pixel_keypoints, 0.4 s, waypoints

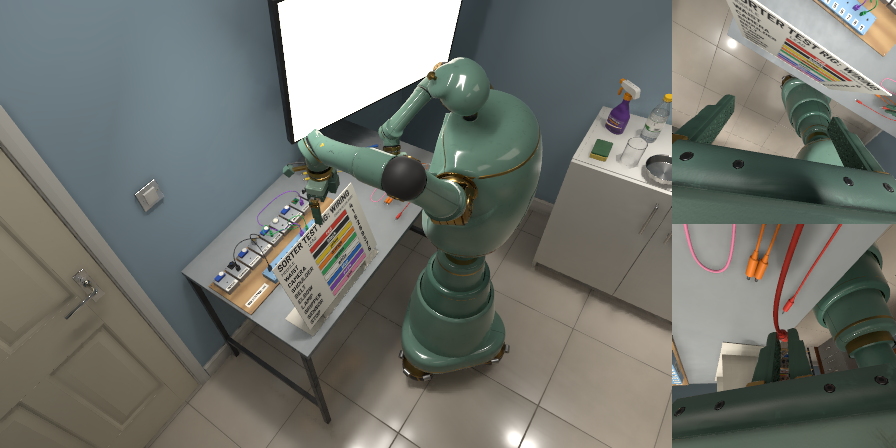R 229 -157 1881, 10 94 31, 99 -9 -5, 11. L -29 -55 1336, 10 64 77, 32 -75 58, 110. Base. Camera 1487, -10 -63 -77

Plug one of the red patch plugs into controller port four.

R540387486542425506546423509 L484424500496445500481495500 B500500500
